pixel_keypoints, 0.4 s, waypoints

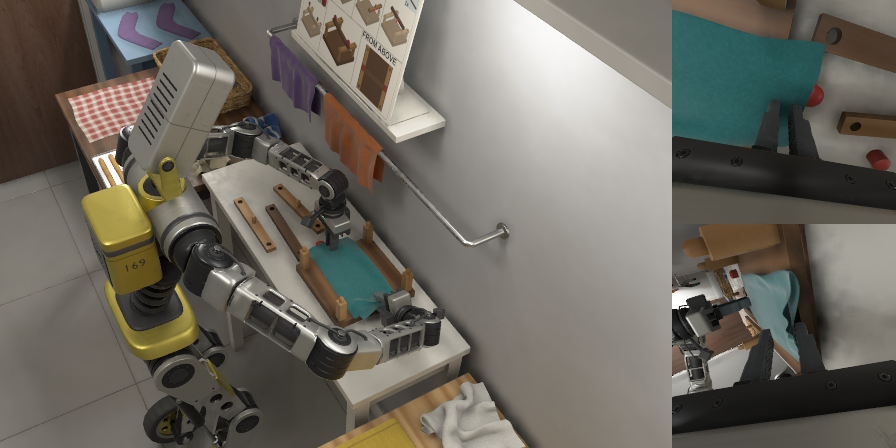R 109 191 1850, -43 -21 88, 21 92 33, 26. L -11 52 2009, -2 71 70, -48 -62 62, 12. Base. Camera 1485, 1 -71 -70

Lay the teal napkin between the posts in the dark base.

R563630507537595507541620506 L495479500493524499497532502 B500500500
